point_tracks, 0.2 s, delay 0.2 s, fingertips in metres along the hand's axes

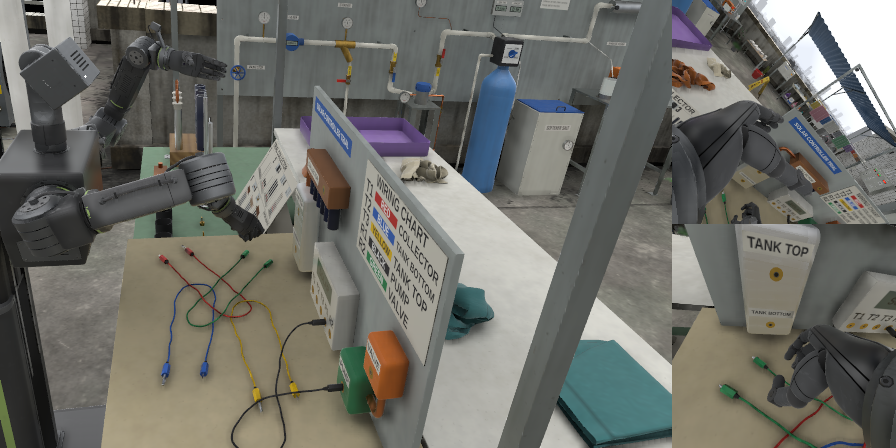R -243 26 1541, -9 57 82, 96 28 -8, 15, tips 14 20 90, 14 59 91, 5 37 62, -8 34 55, -18 33 50. L -340 -421 1498, 68 40 -62, -71 10 -70, 81, tips 13 10 103, 18 -89 104, 3 -89 105, -11 -90 102, -24 -88 86. Base. Camera 879, 10 -88 -46
0: (244.2, 206.8, 1.443)
1: (240.0, 230.9, 1.543)
2: (251.9, 234.5, 1.540)
3 thumb: (0.014, 0.020, 0.090)
4 index: (0.014, 0.059, 0.091)
5 middle: (0.005, 0.037, 0.062)
6 ring: (-0.008, 0.034, 0.055)
7 little: (-0.018, 0.033, 0.050)
10: (183.9, 54.6, 1.572)
11: (190.1, 62.5, 1.462)
12: (222.9, 66.0, 1.533)
13 thumb: (0.013, 0.010, 0.103)
14 index: (0.018, -0.089, 0.104)
15 middle: (0.003, -0.089, 0.105)
16 ring: (-0.011, -0.090, 0.102)
17 little: (-0.024, -0.088, 0.086)
base: (0.000, 0.000, 0.000)

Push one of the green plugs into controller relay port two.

0: (256.2, 222.8, 1.488)
1: (251.3, 245.2, 1.588)
2: (263.0, 248.7, 1.585)
10: (183.9, 54.7, 1.572)
11: (190.2, 62.6, 1.463)
12: (222.9, 66.0, 1.533)
